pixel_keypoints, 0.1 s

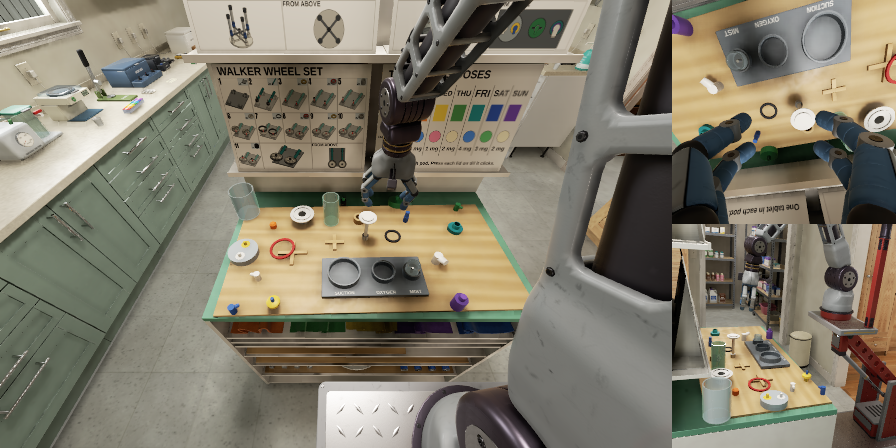R 129 -66 630, 3 60 80, -98 -12 13, 67, tips 18 -42 146, 18 41 147, -18 42 147, -18 -41 147. Base. Head 0 47. Camera 657, 0 -68 -73

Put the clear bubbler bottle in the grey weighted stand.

R534403558549458551515449560t500500500i500500500m500500500r500501500
